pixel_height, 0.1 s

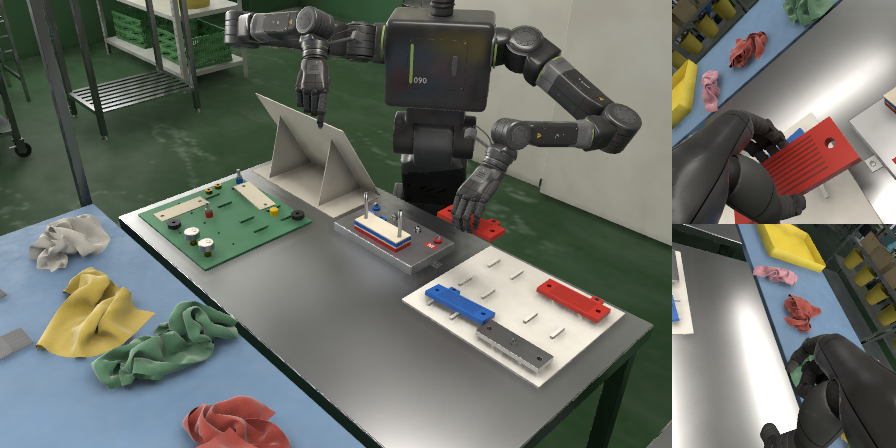R -46 581 1427, 1 100 0, -6 0 -100, 42, tips 15 8 118, 15 85 119, 7 43 74, -10 40 66, -22 39 59. L 301 793 1301, 0 100 0, 76 0 64, 50, tips 14 -15 124, 21 -79 126, 4 -79 126, -13 -79 122, -28 -75 109. Base. Camera 968, -1 52 85, 100 2 0

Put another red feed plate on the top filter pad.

R320118387500500500501t500500500i500499500m500500500r500500500l500500500 L447207185500500500485t502456485i499525495m500514497r500507500l500500500 B500500500
